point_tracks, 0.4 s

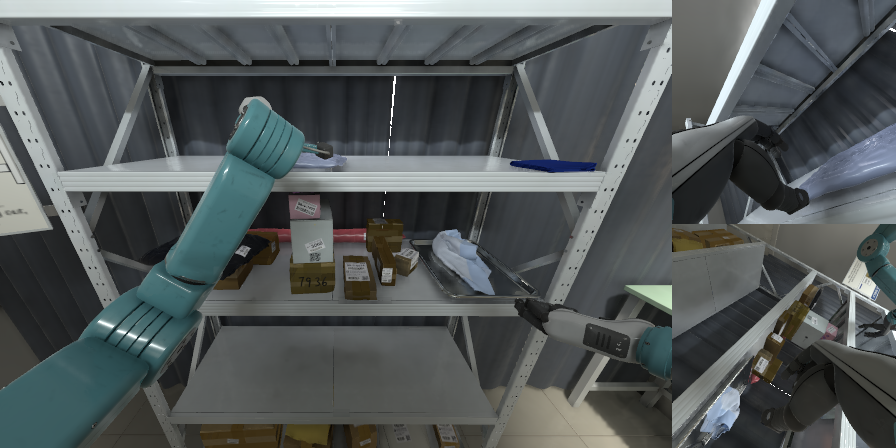R 399 161 437, 25 -10 96, -97 -10 24, 32, tips 15 14 125, 15 79 125, 7 43 74. L -150 -168 459, -26 16 95, 30 95 -8, 60, tips 15 -9 124, 22 -84 125, 4 -85 125. Base. Head 0 22. Camera 423, 0 -93 -37
0: (591.7, 343.3, 0.322)
1: (555.3, 307.8, 0.431)
2: (523.8, 302.8, 0.444)
3: (0.015, 0.014, 0.125)
4: (0.015, 0.079, 0.125)
5: (0.007, 0.043, 0.074)
10: (258.4, 101.4, 0.345)
11: (267.4, 159.2, 0.456)
12: (256.7, 123.0, 0.462)
13: (0.015, -0.009, 0.124)
14: (0.022, -0.084, 0.125)
15: (0.004, -0.085, 0.125)
base: (0.000, 0.000, 0.000)
head: (0.002, 0.379)

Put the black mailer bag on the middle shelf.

0: (591.6, 343.3, 0.322)
1: (555.3, 307.7, 0.431)
2: (523.7, 302.8, 0.444)
10: (190.0, 134.6, 0.315)
11: (236.7, 163.6, 0.439)
12: (214.3, 132.8, 0.427)
13: (0.016, -0.021, 0.124)
14: (0.021, -0.075, 0.125)
15: (0.004, -0.079, 0.125)
